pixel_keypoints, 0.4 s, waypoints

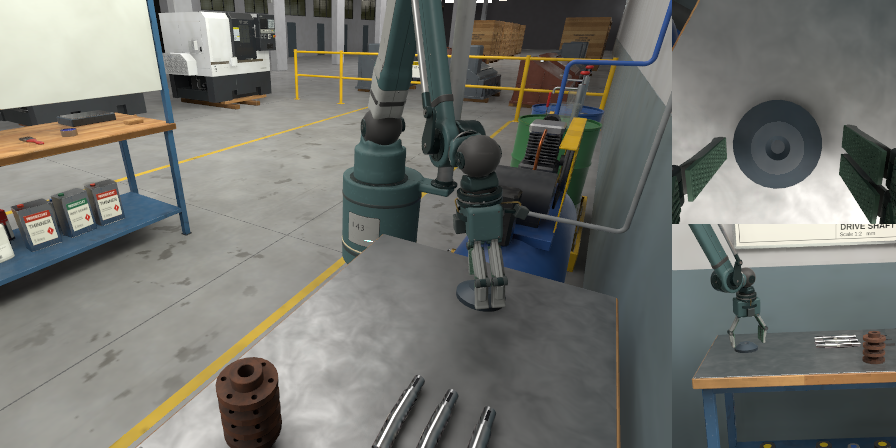R 335 139 910, 17 91 39, -9 40 -91, 129. Camera 558, 0 -90 -43

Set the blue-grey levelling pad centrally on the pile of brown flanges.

R642528515637571513653624515
